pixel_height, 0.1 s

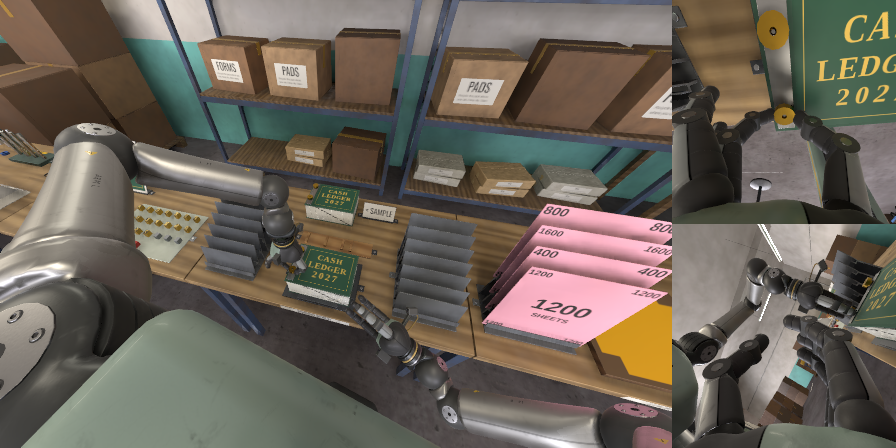R 57 557 214, -76 -41 50, -12 85 51, 32, tips 0 -27 146, 23 9 146, 0 23 147, -23 23 147. L -143 638 373, -1 100 0, 90 1 -43, 17, tips 0 19 144, 23 -78 145, 0 -16 146, -23 -78 145. Base. Camera 749, 0 75 66, 100 0 0

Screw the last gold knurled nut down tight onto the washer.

R358307192500500500499t500500500i500500500m500500500r500501500 L291267112500521500485t500477489i500500500m500537479r500500500 B500500500
